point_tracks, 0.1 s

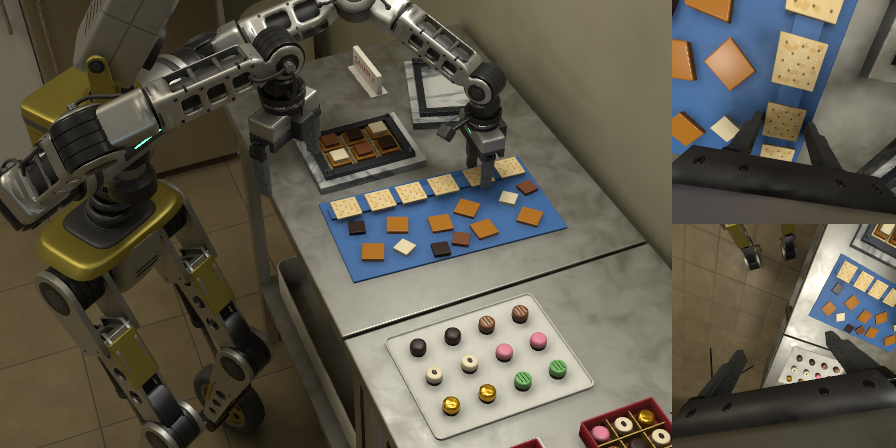R -72 -89 1569, 4 72 69, 59 -58 57, 110. L 279 -103 1979, 4 73 69, -30 -65 70, 58. Base. Camera 1329, -4 -72 -69
0: (282.2, 102.9, 1.486)
1: (261.8, 188.7, 1.532)
2: (313.6, 143.0, 1.605)
10: (481.3, 121.6, 1.896)
11: (469.9, 158.4, 2.006)
12: (485.9, 182.8, 1.951)
base: (0.000, 0.000, 0.000)

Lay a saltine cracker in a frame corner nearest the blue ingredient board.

10: (481.3, 121.6, 1.897)
11: (470.3, 159.0, 2.005)
12: (485.5, 182.2, 1.953)
